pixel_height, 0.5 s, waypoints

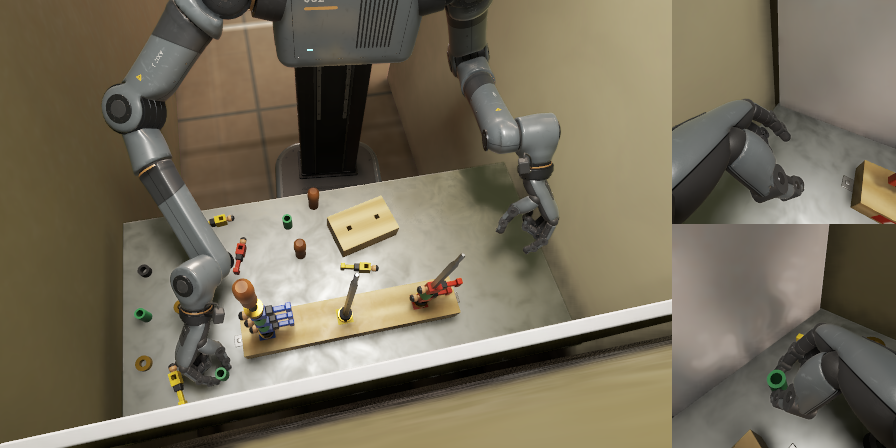R -208 916 65, 50 77 -40, -73 13 -67, 7, tips 15 28 123, 25 59 125, 6 44 72, -13 40 64. L 421 798 334, -39 82 -42, -83 -11 54, 32, tips 17 -13 123, 27 -80 125, 6 -44 75, -13 -40 66. Camera 949, 4 91 41, 100 -4 0

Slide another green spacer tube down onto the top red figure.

R213373094500492499493t504516496i499484494m500500495r500501495 L515236151500500500499t500500500i500500500m500500500r500500499
